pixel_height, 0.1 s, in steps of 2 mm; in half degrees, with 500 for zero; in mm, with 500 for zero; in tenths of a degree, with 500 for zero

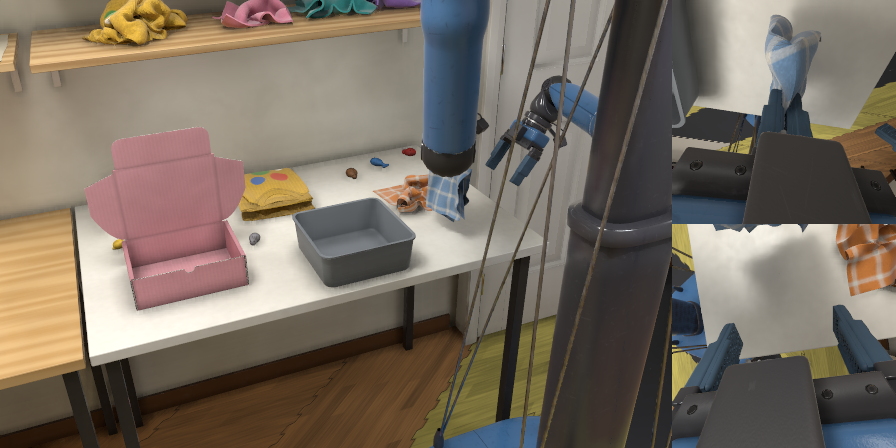R 391 679 1491, -54 82 -21, -37 0 93, 94. L 248 638 1424, 0 100 0, 93 0 36, 7. Base. Camera 1584, -1 48 88, 100 3 0

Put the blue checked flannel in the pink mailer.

R503170452500500500500 L448166475500500500499 B500500500
